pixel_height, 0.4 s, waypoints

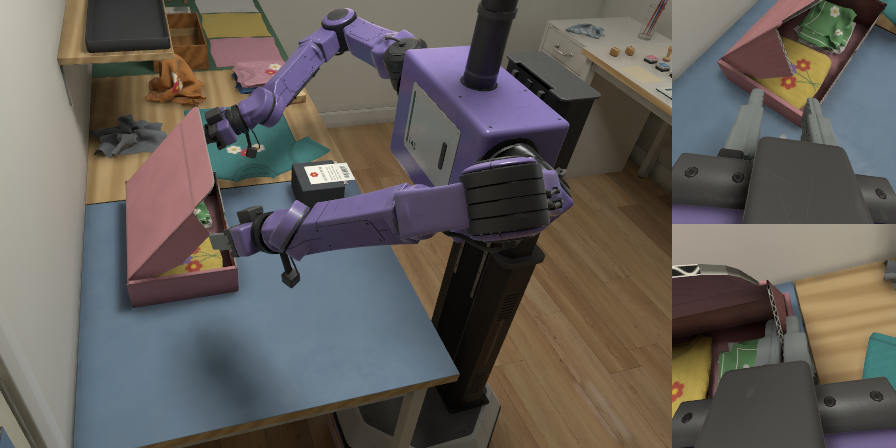R -303 734 1126, -88 42 -21, -23 0 97, 7. L -147 691 766, -62 58 53, 71 13 70, 39. Base. Camera 896, 5 64 76, 100 -7 0

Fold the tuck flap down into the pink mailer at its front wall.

R183144162500500500499 L223232213497532509501 B500500500
